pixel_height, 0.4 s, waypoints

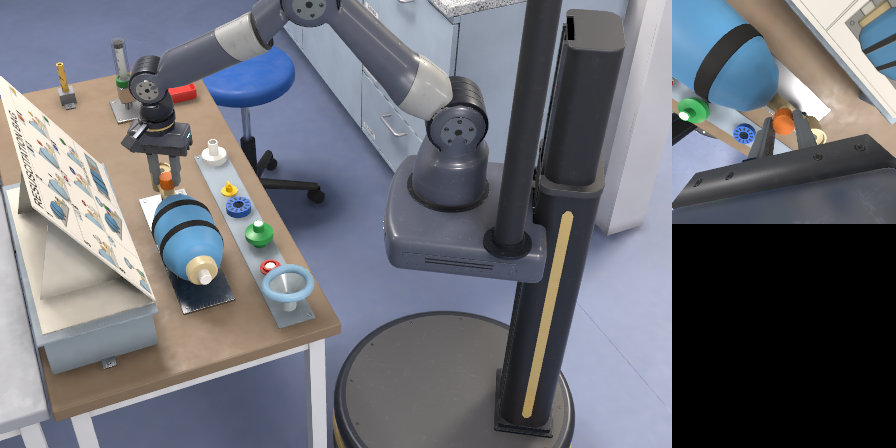R -339 1094 1417, 1 100 -1, -99 1 16, 28. Base. Camera 1214, 0 65 76, 100 1 0

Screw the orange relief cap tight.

R166178119501582499495
